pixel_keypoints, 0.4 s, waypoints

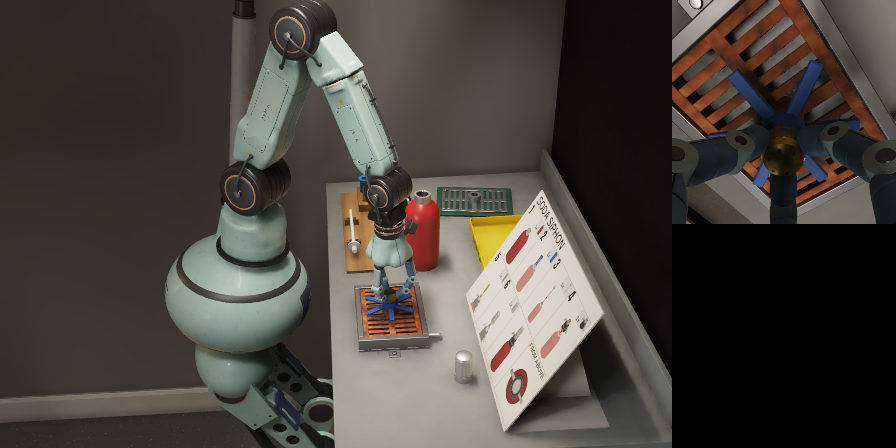R 115 145 1761, 5 85 52, 42 46 -79, 20, tips 0 -18 146, 15 9 146, -16 9 146. Base. Camera 1124, -5 -85 -52

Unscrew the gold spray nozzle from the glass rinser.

R552528500547599493558600507t500519490i479486486m523488486 B500500500
